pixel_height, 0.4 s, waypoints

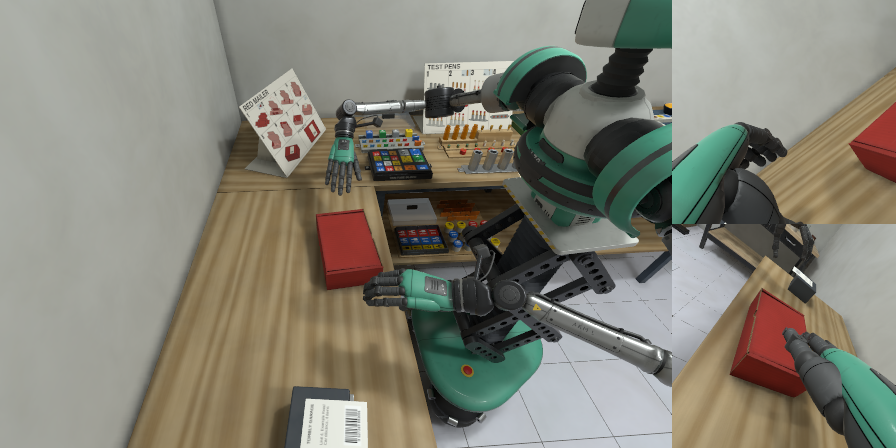R 29 599 820, -1 99 -14, -11 -14 -98, 29, tips 56 104 74, 27 143 97, 4 153 102, -18 145 97, -39 121 88. L 103 561 364, -55 82 17, 81 57 -15, 78, tips 15 0 125, 21 -91 126, 4 -95 125, -12 -96 122, -28 -96 106. Base. Camera 713, -1 69 72, 100 1 0

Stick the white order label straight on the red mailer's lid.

R346181114500500500501t501500500i499500500m501500500r500500500l500502497 L400334149516508524465t500482500i500520500m500519500r500519500l501515503 B500500500
